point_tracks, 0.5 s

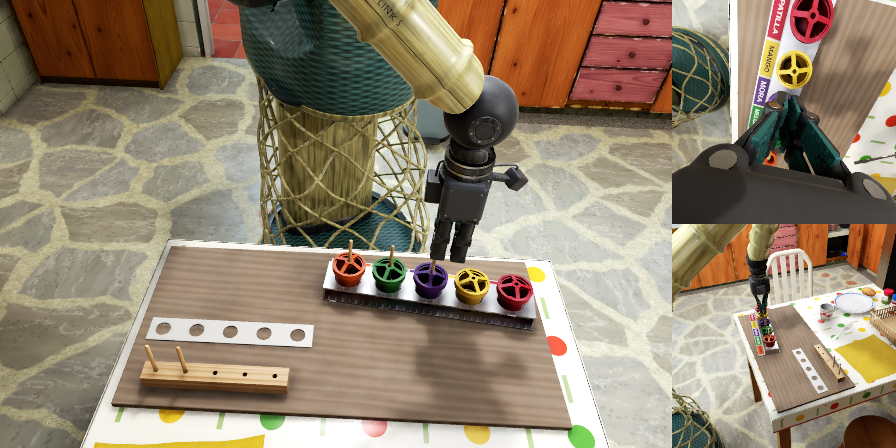R 168 36 797, -2 73 68, -16 67 -73, 4. Camera 1401, 2 -73 -68
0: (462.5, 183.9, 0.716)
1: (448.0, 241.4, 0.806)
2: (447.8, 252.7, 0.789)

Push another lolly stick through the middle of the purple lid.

0: (460.4, 192.9, 0.727)
1: (446.6, 249.6, 0.815)
2: (446.5, 259.0, 0.801)
